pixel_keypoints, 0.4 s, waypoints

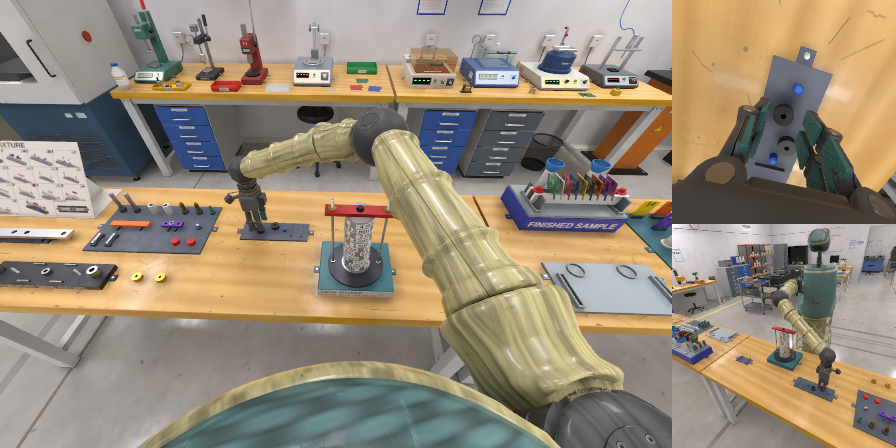R -293 -10 1001, 0 70 72, 3 -72 70, 44. Base. Head -15 46. Camera 782, 0 -69 -72

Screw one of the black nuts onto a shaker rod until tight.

R416467522421513516426492523 B500500500
